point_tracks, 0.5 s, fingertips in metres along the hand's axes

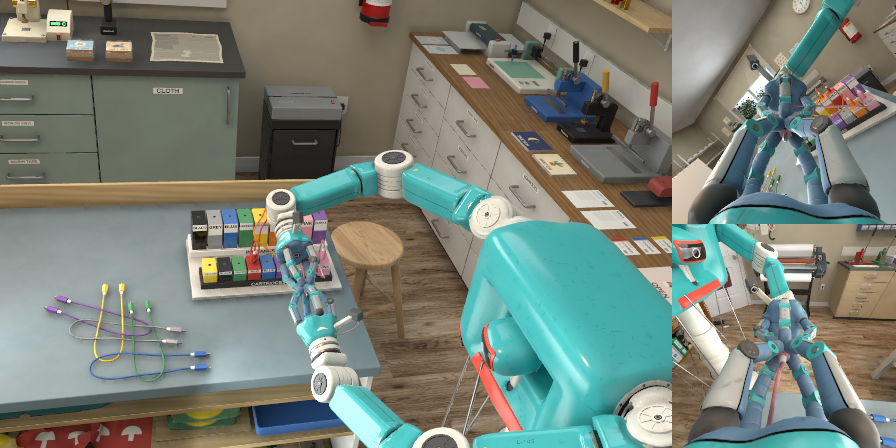R -65 122 1405, 28 74 -62, -79 54 28, 8, tips 0 -10 123, 9 0 123, 0 11 124, -12 0 124. L -59 139 1389, -27 -76 59, 94 -8 32, 9, tips 0 10 122, 7 0 123, 0 -12 122, -14 0 123. Base. Camera 1123, 12 -82 -56
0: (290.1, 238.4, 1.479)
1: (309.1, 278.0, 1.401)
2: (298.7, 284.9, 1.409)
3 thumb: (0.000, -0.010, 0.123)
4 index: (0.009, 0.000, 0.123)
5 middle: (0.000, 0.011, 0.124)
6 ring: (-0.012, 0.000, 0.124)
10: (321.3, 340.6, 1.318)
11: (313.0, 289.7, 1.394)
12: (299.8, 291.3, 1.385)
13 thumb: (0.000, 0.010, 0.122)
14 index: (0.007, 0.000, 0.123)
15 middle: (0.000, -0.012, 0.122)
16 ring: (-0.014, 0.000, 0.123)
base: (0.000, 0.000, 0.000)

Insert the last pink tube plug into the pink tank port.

0: (288.0, 227.6, 1.491)
1: (305.2, 267.9, 1.415)
2: (297.7, 272.7, 1.421)
3 thumb: (0.000, 0.022, 0.094)
4 index: (-0.031, 0.000, 0.077)
5 middle: (0.000, -0.032, 0.074)
6 ring: (0.032, 0.000, 0.073)
10: (321.3, 340.8, 1.319)
11: (314.7, 289.6, 1.395)
12: (298.1, 291.6, 1.384)
13 thumb: (0.000, 0.014, 0.122)
14 index: (0.011, 0.000, 0.123)
15 middle: (0.000, -0.016, 0.122)
16 ring: (-0.018, 0.000, 0.123)
